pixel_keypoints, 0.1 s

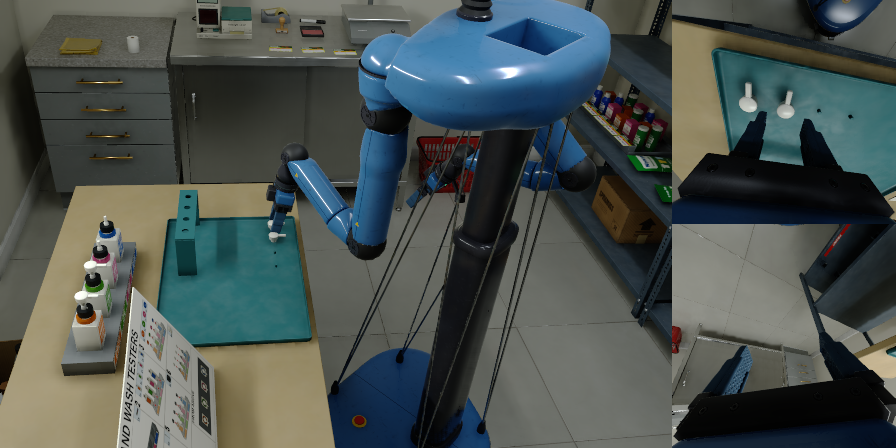R 265 -87 2018, -44 47 76, -67 40 -63, 94. L -174 -5 1865, -28 79 54, 14 59 -80, 48. Base. Camera 1160, 7 -81 -58

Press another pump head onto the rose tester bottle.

R605427500 L449445500440506500438486500
